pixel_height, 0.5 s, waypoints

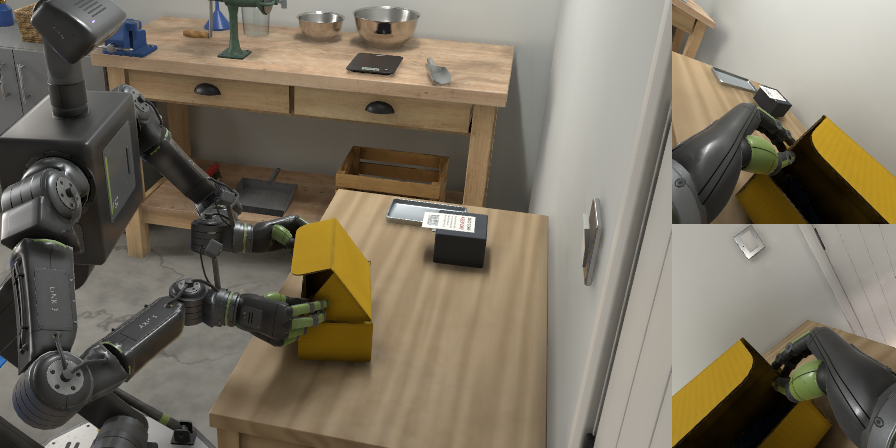R -13 760 1128, 84 23 50, 53 -14 -84, 5, tips 16 34 125, 26 56 126, 7 53 125, -10 43 56, -22 42 51. L -14 757 1335, 84 22 -49, -53 13 -84, 3, tips 14 -37 125, 24 -56 127, 6 -54 125, -10 -43 56, -22 -42 51. Base. Camera 871, 1 47 88, 100 -3 0

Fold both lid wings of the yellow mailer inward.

R317308107499499501549t499478500i499528498m500527500r500498505l501497505 L319248111501502501497t501490497i498511496m500502499r500500500l500500500 B500500500
